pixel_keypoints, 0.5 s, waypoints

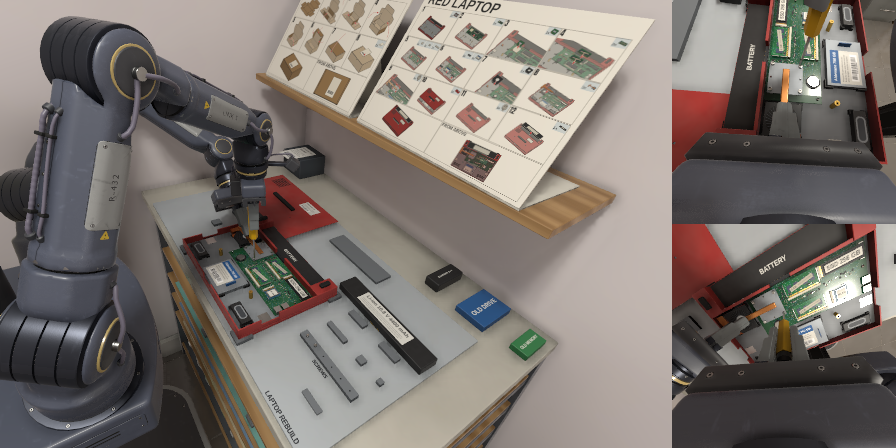R -188 -6 842, -9 83 55, 26 56 -79, 16. L -231 19 962, 35 94 -7, -81 26 -53, 0. Base. Camera 620, 10 -83 -55

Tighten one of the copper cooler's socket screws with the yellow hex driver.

R415426503417493495418501511 L396447501408512501415509501 B500500500
